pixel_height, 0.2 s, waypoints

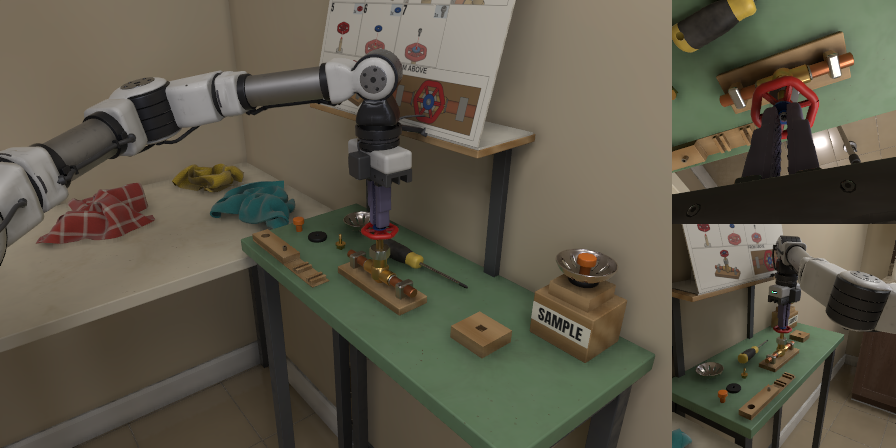R 56 354 775, 1 100 0, 48 -1 -88, 7. Camera 485, -2 42 91, 100 4 0

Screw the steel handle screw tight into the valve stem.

R379217131500547500493
